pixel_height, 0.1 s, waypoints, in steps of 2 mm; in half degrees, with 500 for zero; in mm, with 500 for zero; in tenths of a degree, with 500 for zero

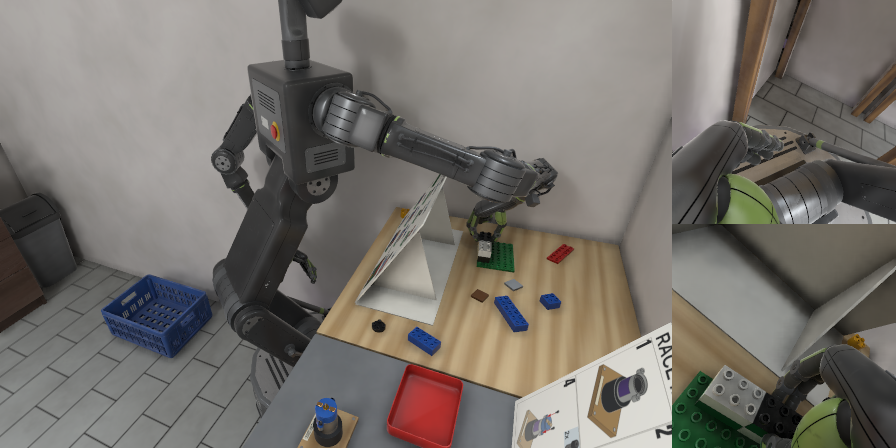R 394 640 938, 1 100 -2, -95 1 32, 25, tips 15 25 124, 24 65 125, 6 65 124, -10 42 56, -22 42 51. L -177 908 1104, 2 63 -78, -96 -21 -19, 96, tips 15 12 123, 21 -106 124, 4 -106 125, -12 -107 122, -28 -104 102. Base. Camera 1464, -2 53 85, 100 4 0

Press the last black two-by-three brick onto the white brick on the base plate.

R483239406500500500485t502531488i498485495m499485494r500501500l501500500 L297278278500500500500t500500500i500500500m500500500r500500500l500500500 B500500500
